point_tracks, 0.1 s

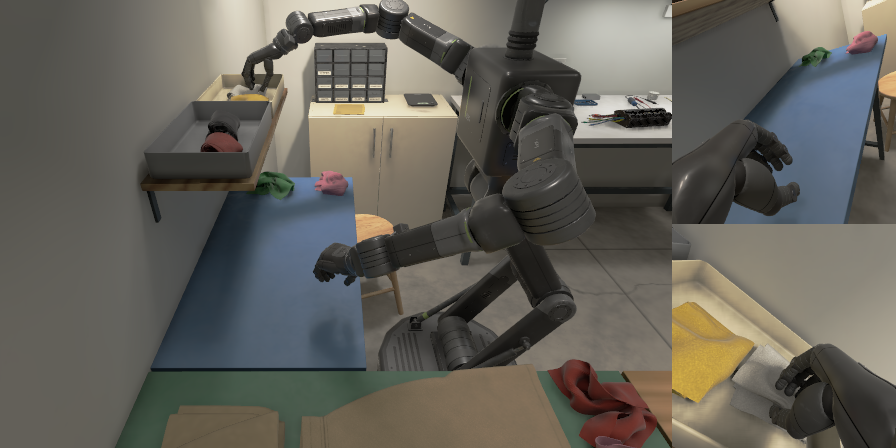R -251 -437 1324, -20 82 53, -98 -16 -13, 18, tips 15 30 124, 21 63 125, 4 64 125, -13 64 122, -28 66 109. L 12 122 975, 0 65 76, 72 53 -45, 22, tips 15 -28 125, 21 -65 125, 4 -66 126, -13 -66 122, -28 -68 109. Base. Camera 1538, 0 -84 -55
0: (260.2, 46.0, 1.260)
1: (262.1, 86.8, 1.327)
2: (250.0, 84.3, 1.322)
3: (0.015, 0.030, 0.124)
4: (0.021, 0.063, 0.125)
5: (0.004, 0.064, 0.125)
6: (-0.013, 0.064, 0.122)
7: (-0.028, 0.066, 0.109)
10: (341.1, 243.9, 0.883)
11: (346.9, 280.6, 0.965)
12: (333.8, 269.9, 0.984)
13: (0.015, -0.028, 0.125)
14: (0.021, -0.065, 0.125)
15: (0.004, -0.066, 0.126)
16: (-0.013, -0.066, 0.122)
17: (-0.028, -0.068, 0.109)
base: (0.000, 0.000, 0.000)

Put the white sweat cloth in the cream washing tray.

0: (259.4, 45.4, 1.260)
1: (263.8, 86.3, 1.326)
2: (250.1, 84.2, 1.322)
3: (0.015, 0.027, 0.124)
4: (0.021, 0.066, 0.125)
5: (0.004, 0.066, 0.125)
6: (-0.013, 0.067, 0.122)
7: (-0.027, 0.069, 0.109)
10: (341.0, 244.0, 0.883)
11: (346.8, 280.6, 0.965)
12: (333.8, 270.0, 0.984)
13: (0.015, -0.029, 0.125)
15: (0.004, -0.066, 0.125)
16: (-0.013, -0.066, 0.121)
